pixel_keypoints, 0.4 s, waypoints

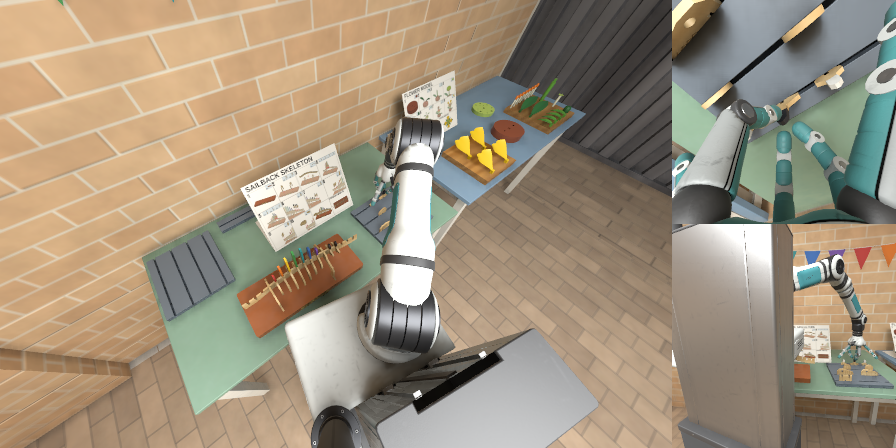R 225 -162 1119, 0 56 83, -63 -65 43, 20, tips 0 -18 147, 113 -37 129, 10 14 147, -10 14 147, -112 -36 130. Base. Camera 913, 0 -56 -83

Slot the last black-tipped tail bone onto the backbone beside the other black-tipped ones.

R552421509548451512545447504t500510500i499500500m494492500r505492500l500500500
